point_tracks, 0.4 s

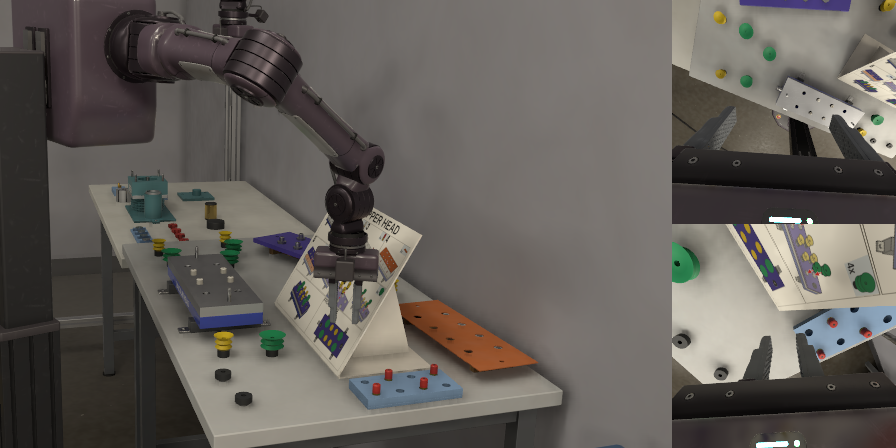R 15 163 1530, -4 97 24, 99 6 -9, 28. L -246 -348 2036, -4 97 23, 64 21 -74, 110. Base. Camera 640, 4 -97 -23
0: (346.3, 249.6, 1.501)
1: (330.1, 313.6, 1.532)
2: (356.7, 315.5, 1.527)
10: (232.0, 24.1, 2.008)
11: (246.7, 78.3, 1.988)
12: (216.5, 73.9, 2.084)
base: (0.000, 0.000, 0.000)

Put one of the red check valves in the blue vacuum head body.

0: (391.8, 265.9, 1.457)
1: (374.2, 332.2, 1.484)
2: (401.7, 332.8, 1.486)
10: (232.1, 24.1, 2.008)
11: (246.7, 78.3, 1.988)
12: (216.5, 73.9, 2.084)
